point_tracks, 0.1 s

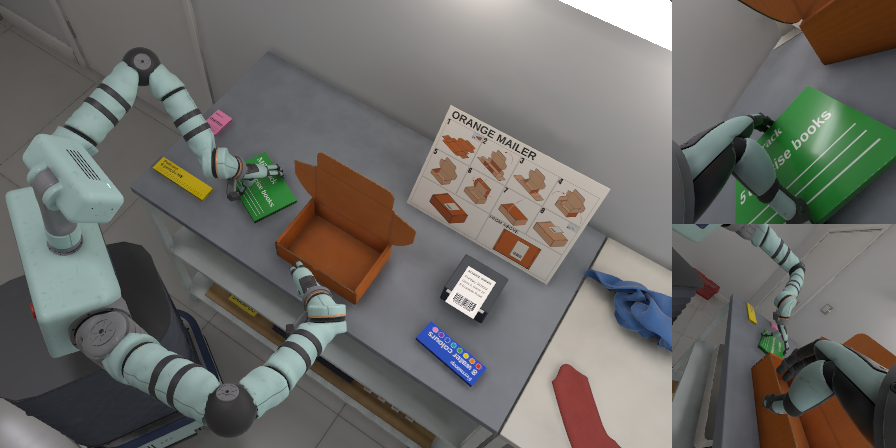R -85 138 1474, -14 17 97, -32 -94 12, 30, tips 13 18 105, 18 61 105, 4 60 106. L -209 -100 1742, -1 48 88, -86 45 -26, 81, tips 11 31 89, 18 -110 90, 3 -109 95. Base. Camera 2300, 1 -48 -87
0: (303.0, 277.5, 1.357)
1: (301.8, 292.4, 1.471)
2: (295.0, 271.9, 1.477)
3: (0.013, 0.018, 0.105)
4: (0.018, 0.061, 0.105)
5: (0.004, 0.060, 0.106)
10: (254.5, 162.1, 1.637)
11: (242.8, 194.9, 1.729)
12: (275.2, 178.9, 1.755)
13: (0.011, 0.031, 0.089)
14: (0.018, -0.110, 0.090)
15: (0.003, -0.109, 0.095)
base: (0.000, 0.000, 0.000)

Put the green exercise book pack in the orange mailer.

0: (303.2, 277.4, 1.357)
1: (302.1, 292.4, 1.471)
2: (295.2, 271.7, 1.477)
10: (254.1, 163.5, 1.640)
11: (242.7, 196.0, 1.733)
12: (275.0, 179.9, 1.758)
13: (0.011, 0.030, 0.090)
14: (0.018, -0.109, 0.091)
15: (0.003, -0.106, 0.097)
